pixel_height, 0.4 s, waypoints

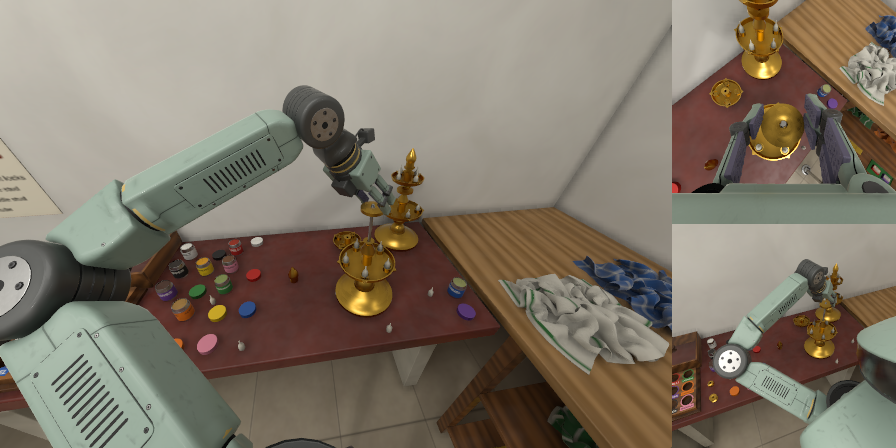R 88 248 444, 49 77 41, 75 -14 -64, 51. Base. Camera 566, 0 58 82, 100 0 0

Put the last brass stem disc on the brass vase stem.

R371223252500500500490 B500500500
